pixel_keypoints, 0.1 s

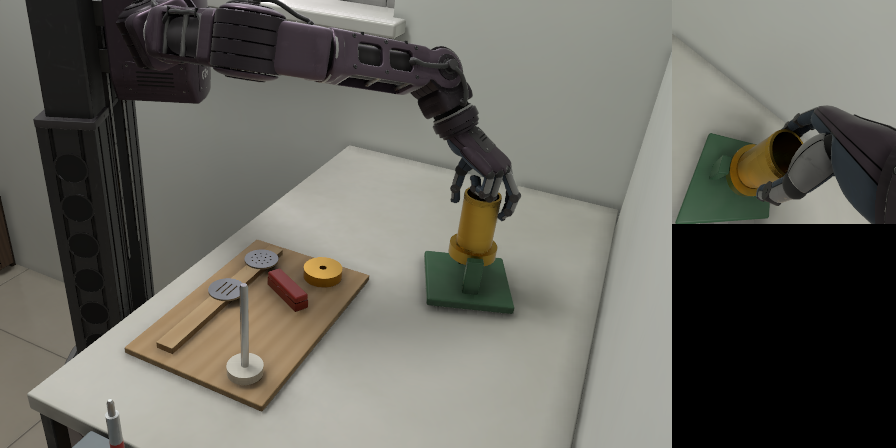R 213 -30 935, -7 87 49, 86 31 -42, 62, tips 12 2 104, 20 77 106, 5 77 106, -8 34 55, -18 33 50. Base. Camera 569, 6 -87 -49

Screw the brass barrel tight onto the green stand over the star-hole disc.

R657353499616464483669471515t500500500i500500500r500500500l500500499 B500500500
